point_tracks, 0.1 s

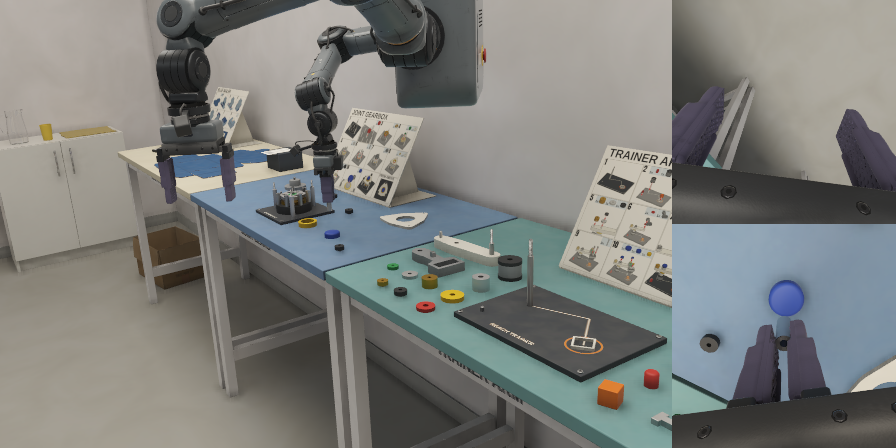R -21 -75 1879, 7 95 29, 19 -30 93, 13. L -232 -51 1161, 7 95 30, -99 3 13, 94. Base. Camera 601, -7 -95 -30
0: (324.1, 153.5, 1.844)
1: (326.3, 197.7, 1.864)
2: (328.7, 194.6, 1.895)
10: (190.1, 123.3, 1.125)
11: (167.7, 194.3, 1.168)
12: (231.8, 191.8, 1.153)
base: (0.000, 0.000, 0.000)

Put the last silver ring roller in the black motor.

0: (315.5, 147.2, 1.882)
1: (318.1, 189.9, 1.909)
2: (319.8, 188.0, 1.928)
10: (190.3, 123.5, 1.125)
11: (167.9, 194.5, 1.168)
12: (232.0, 191.9, 1.153)
